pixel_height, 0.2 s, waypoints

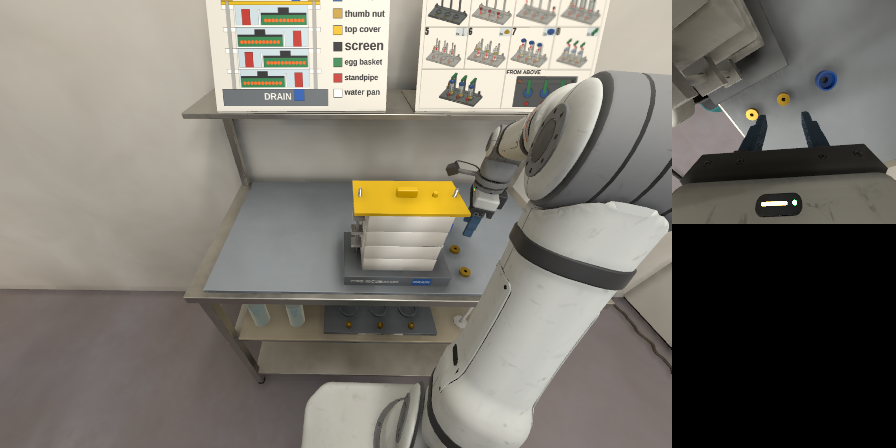R 351 451 478, -1 100 -1, 39 1 92, 49. Base. Head 1 43. Camera 572, 0 68 73, 100 0 0

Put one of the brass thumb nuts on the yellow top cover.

R461235079501485500495 B500500500
